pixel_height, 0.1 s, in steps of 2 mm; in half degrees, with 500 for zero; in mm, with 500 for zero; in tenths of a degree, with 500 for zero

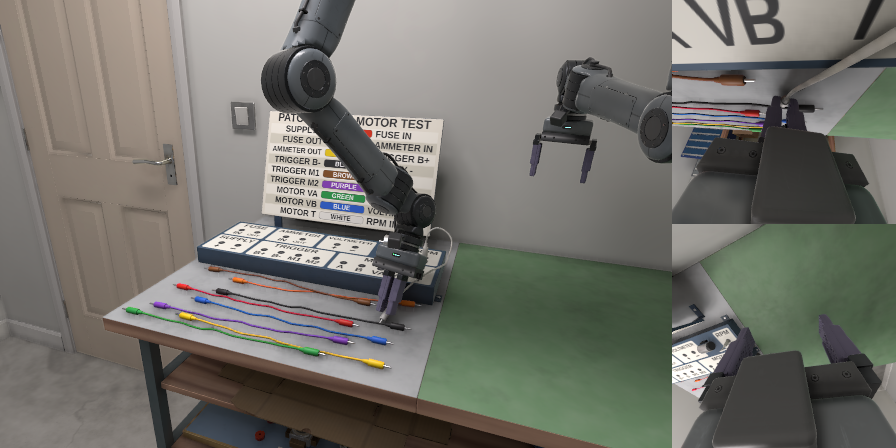R 510 232 979, -2 100 2, 86 2 -51, 94. L 108 466 779, -27 88 -38, 81 0 -58, 11. Base. Camera 1353, 0 34 94, 100 -1 0

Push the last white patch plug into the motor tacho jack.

L386303448500500500489 B500500500
